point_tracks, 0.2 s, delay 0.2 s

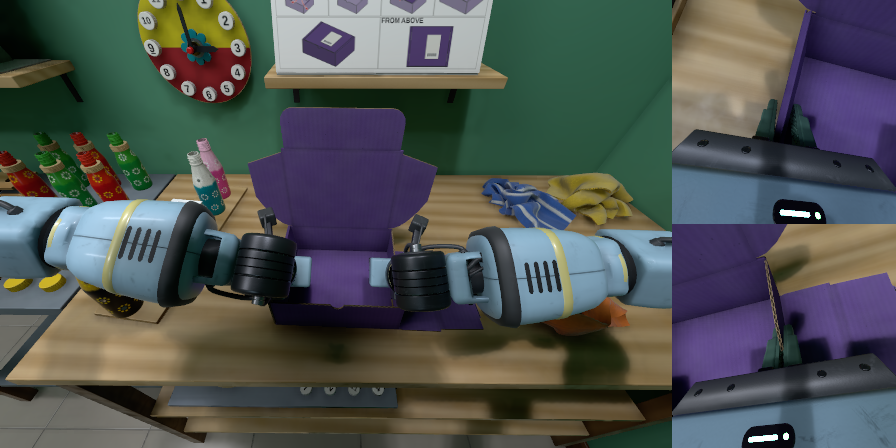R 118 95 547, 4 11 99, 100 4 -4, 3. L -106 100 522, -9 23 97, 100 6 8, 20. Base. Head 0 43. Camera 1251, 0 -73 -68
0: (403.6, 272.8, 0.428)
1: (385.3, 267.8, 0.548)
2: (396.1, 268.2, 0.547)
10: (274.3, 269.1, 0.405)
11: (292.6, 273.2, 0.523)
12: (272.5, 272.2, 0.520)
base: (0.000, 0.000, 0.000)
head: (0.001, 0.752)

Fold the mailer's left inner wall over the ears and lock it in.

0: (402.1, 278.6, 0.439)
1: (384.8, 271.0, 0.559)
2: (395.1, 271.4, 0.558)
10: (275.7, 275.2, 0.420)
11: (289.8, 278.1, 0.537)
12: (274.9, 277.4, 0.534)
head: (-0.002, 0.751)
